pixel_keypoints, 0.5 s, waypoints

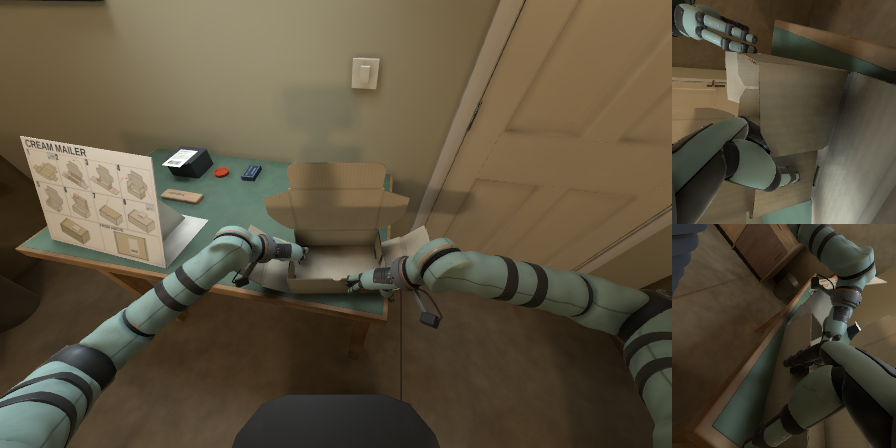R 80 162 519, 2 59 81, -97 -20 17, 81, tips 13 -11 103, 18 88 105, 3 89 106. L -108 80 624, 3 8 100, -100 -3 3, 0, tips 12 -35 105, 18 -46 105, 3 -44 106. Base. Head 0 40. Camera 554, 0 -67 -74

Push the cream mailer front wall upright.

R540570502553610503513594501t501500500i500501500m499504498 L450560509457544508464544508t505485495i498508497m500505497 B500499500
